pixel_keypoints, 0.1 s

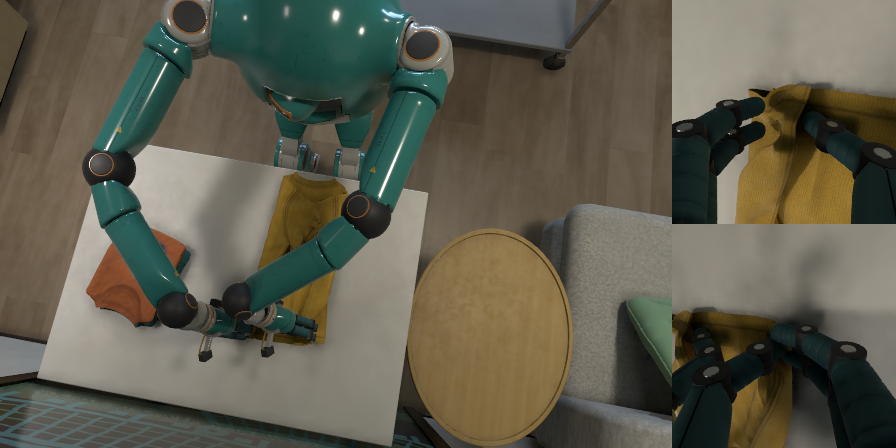R -217 250 1115, 36 37 85, -93 4 38, 0, tips 0 -6 145, 12 -2 143, -12 5 148. L -82 253 1118, 45 44 78, -88 5 47, 31, tips 0 24 145, 12 -23 147, -12 -23 147. Base. Camera 1179, -1 -21 -98

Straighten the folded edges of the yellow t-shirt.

Rt500530479i500484490m500473483 L435638498456659497471661500t500500500i500500500m500500500 B500500500
